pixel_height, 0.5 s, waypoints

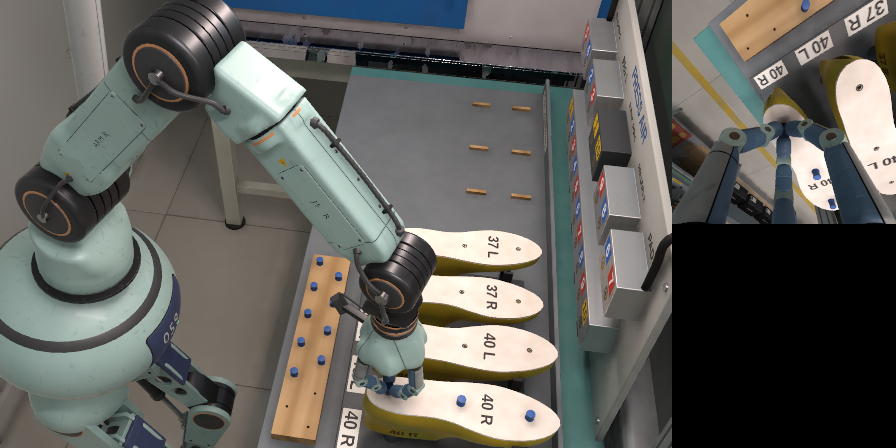R 77 963 579, 1 100 0, 94 -1 35, 7, tips 0 -10 146, 9 5 146, -11 6 146. Base. Camera 1137, 0 74 68, 100 0 0

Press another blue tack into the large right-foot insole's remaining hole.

R387387162499500501493t500513492i482490488m518489488 B500500500
